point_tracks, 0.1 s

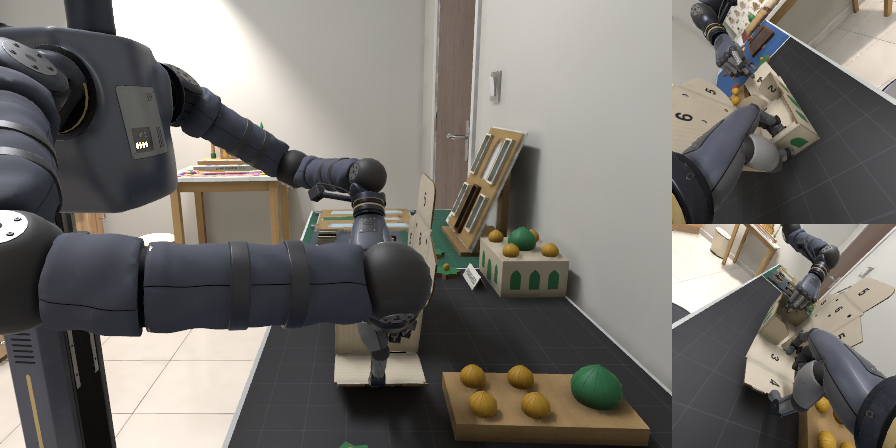R 50 172 633, 4 87 48, 6 -49 87, 42, tips 15 6 116, 15 84 116, 6 44 74, -10 40 66, -21 39 59. L 50 121 895, 5 98 21, 7 -22 97, 3, tips 15 -38 123, 23 -57 123, 7 -56 122, -10 -44 55, -22 -41 51. Base. Camera 378, -2 -97 -24
0: (373.1, 280.6, 0.575)
1: (373.8, 374.7, 0.606)
2: (373.3, 339.7, 0.660)
3: (0.015, 0.006, 0.116)
4: (0.015, 0.084, 0.116)
5: (0.006, 0.044, 0.074)
6: (-0.010, 0.040, 0.066)
7: (-0.021, 0.039, 0.059)
10: (359.6, 225.3, 0.869)
11: (362.3, 287.1, 0.906)
12: (362.0, 291.6, 0.883)
13: (0.015, -0.038, 0.123)
14: (0.023, -0.057, 0.123)
15: (0.007, -0.056, 0.122)
16: (-0.010, -0.044, 0.055)
17: (-0.022, -0.041, 0.051)
base: (0.000, 0.000, 0.000)

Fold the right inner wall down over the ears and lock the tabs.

0: (374.5, 269.7, 0.590)
1: (374.2, 358.1, 0.627)
2: (373.5, 330.2, 0.672)
3: (0.014, 0.017, 0.112)
4: (0.015, 0.084, 0.117)
5: (0.007, 0.043, 0.075)
10: (360.8, 233.1, 0.875)
11: (361.3, 294.5, 0.911)
12: (361.1, 298.5, 0.891)
13: (0.020, -0.073, 0.104)
14: (0.021, -0.045, 0.118)
15: (0.006, -0.044, 0.116)
16: (-0.010, -0.043, 0.056)
17: (-0.021, -0.041, 0.051)
